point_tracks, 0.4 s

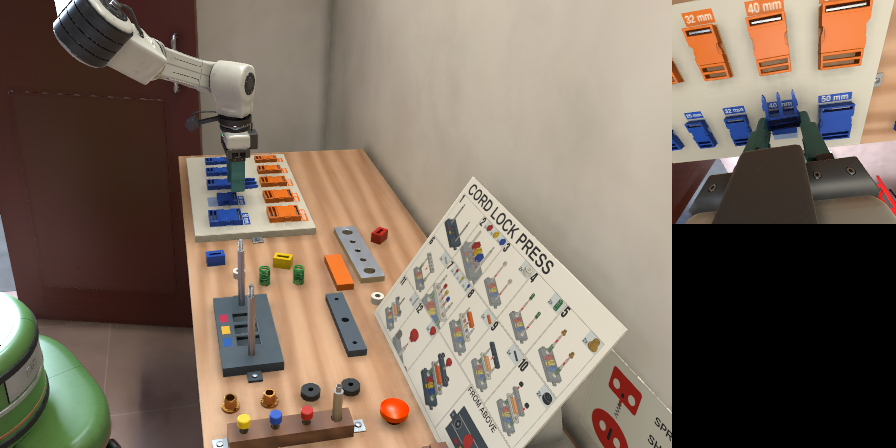R -220 -94 1450, -6 88 47, 29 47 -84, 44. Base. Camera 681, 6 -88 -47
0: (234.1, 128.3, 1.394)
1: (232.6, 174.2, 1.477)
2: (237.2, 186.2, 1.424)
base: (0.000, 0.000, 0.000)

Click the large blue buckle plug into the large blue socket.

0: (193.5, 134.6, 1.381)
1: (194.4, 181.5, 1.460)
2: (196.2, 192.0, 1.415)
